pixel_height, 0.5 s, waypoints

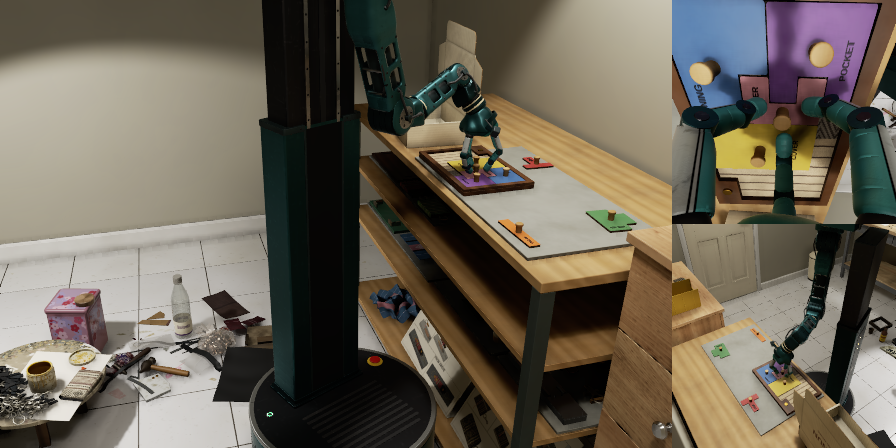R 371 630 1705, 1 100 -1, -97 1 24, 40, tips 0 -28 152, 25 14 152, -24 14 152. Base. Camera 675, 0 42 91, 100 1 0

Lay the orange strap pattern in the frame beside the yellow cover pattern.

R479155083500500501501t500499500i500500500m499500500 B501500500
